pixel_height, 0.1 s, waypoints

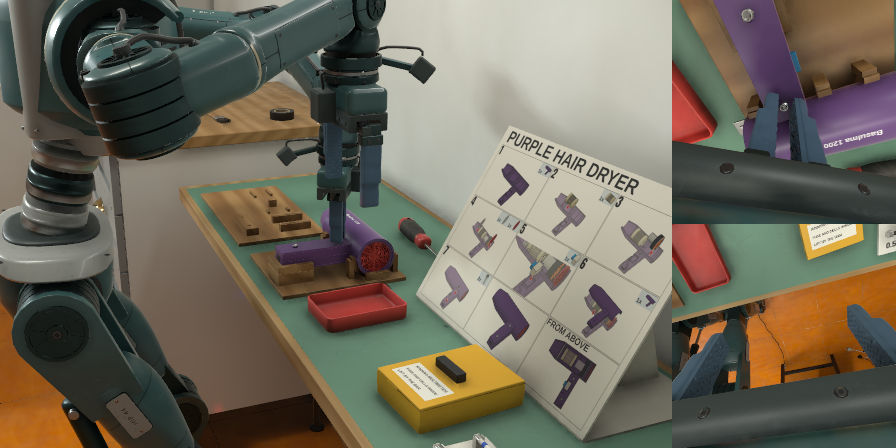R 18 287 941, 0 100 0, 34 0 -94, 110. L 4 476 1272, 0 100 0, 19 0 98, 12. Base. Camera 543, 0 34 94, 100 0 0

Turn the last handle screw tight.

R350180256500500500500 L337231069500393500500 B500500500
